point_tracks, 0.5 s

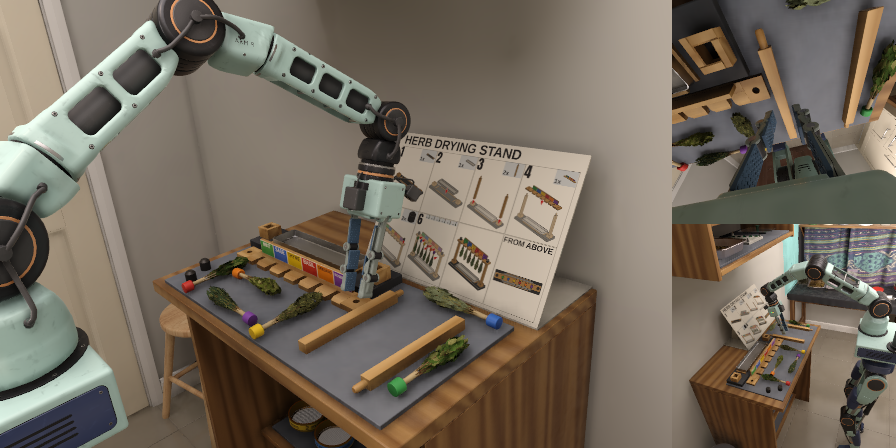R 38 102 957, -15 98 14, 65 21 -73, 32. Base. Camera 529, -10 -93 -36
0: (368.0, 213.8, 0.940)
1: (346.9, 277.0, 0.975)
2: (367.1, 285.4, 0.938)
base: (0.000, 0.000, 0.000)

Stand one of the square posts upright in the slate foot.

0: (366.5, 223.6, 0.943)
1: (345.7, 286.4, 0.978)
2: (365.7, 295.0, 0.941)
